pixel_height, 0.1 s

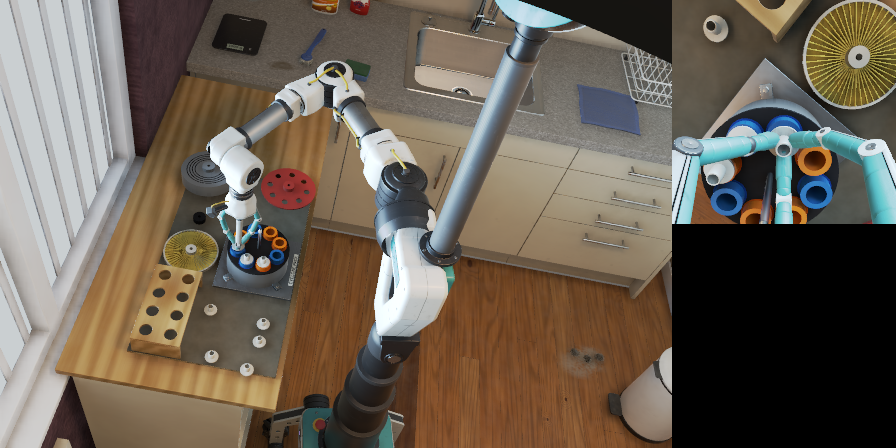R -48 1482 1122, 0 100 0, -5 0 100, 10, tips 0 -12 198, 9 6 199, -10 6 198. Base. Camera 1610, 11 77 63, 99 -14 0

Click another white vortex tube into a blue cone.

R237245112500500500490t500510497i486491495m514492495 B500500500
